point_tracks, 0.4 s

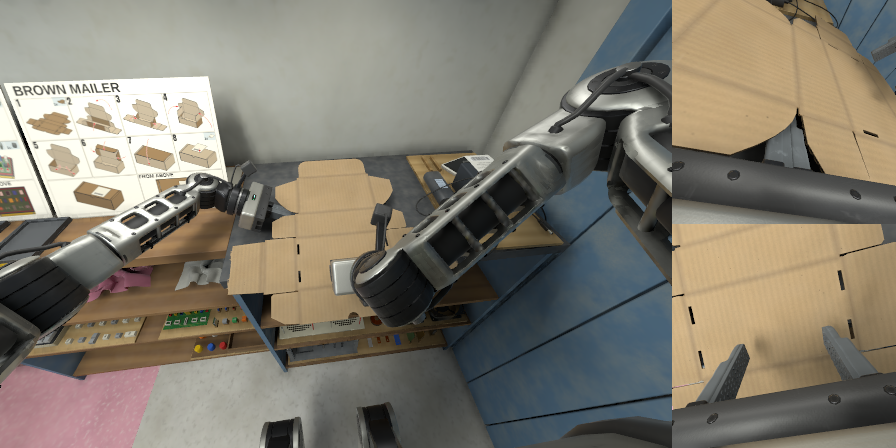R 42 81 447, -8 8 99, 99 -9 9, 80. L -95 -15 566, 91 27 32, 3 72 -69, 0. Base. Camera 1235, 0 -69 -72
0: (371.5, 273.8, 0.327)
1: (330.7, 268.2, 0.442)
2: (382.4, 262.6, 0.451)
10: (244.8, 202.1, 0.527)
11: (295.6, 219.9, 0.559)
12: (296.3, 214.1, 0.573)
base: (0.000, 0.000, 0.000)

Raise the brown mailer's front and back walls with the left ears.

0: (366.7, 271.5, 0.367)
1: (329.8, 257.3, 0.482)
2: (377.3, 252.3, 0.490)
10: (244.7, 202.1, 0.527)
11: (295.5, 219.8, 0.559)
12: (296.2, 214.0, 0.573)
